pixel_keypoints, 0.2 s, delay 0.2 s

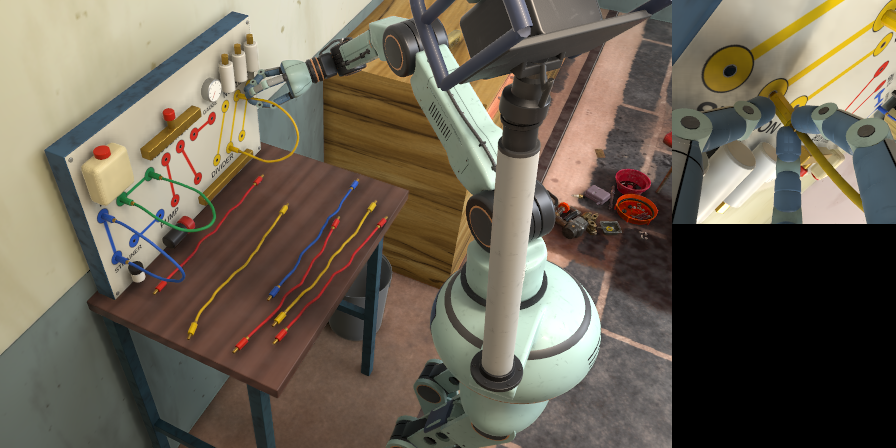R -205 -315 1589, -94 35 -1, 31 81 -50, 12, tips 0 -16 146, 7 11 146, -10 10 147. Base. Camera 1948, 1 -72 -70

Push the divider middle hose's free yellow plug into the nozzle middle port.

R455281501408302500411311504i493489495m507491496 B500500500
